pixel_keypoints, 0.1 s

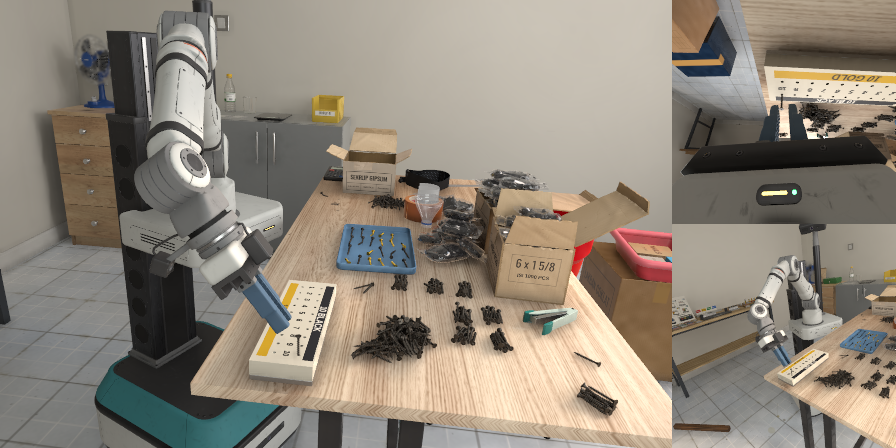R -74 124 648, 56 81 19, 2 -24 97, 12. Base. Camera 412, 4 -94 -33

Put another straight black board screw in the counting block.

R401498530446617532446605531 B500500500
